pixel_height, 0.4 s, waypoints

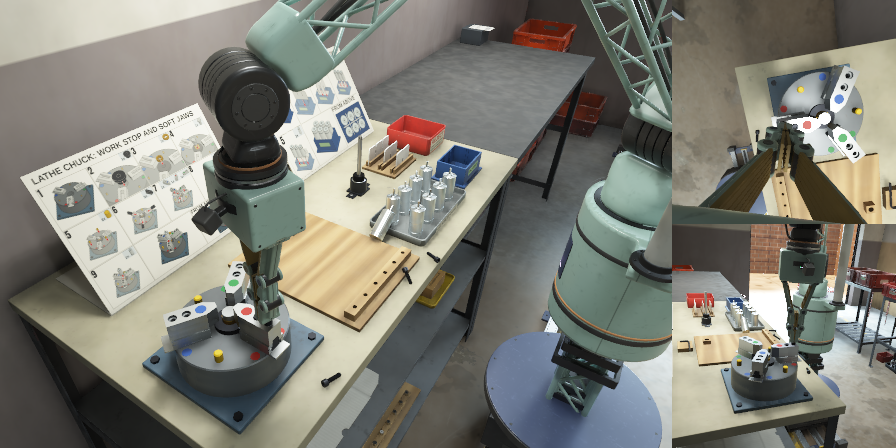R -103 535 526, 0 100 1, -62 -1 78, 0. Base. Camera 701, 0 58 81, 100 -1 0

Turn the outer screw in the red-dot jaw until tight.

R266309159500500500500 B500500500
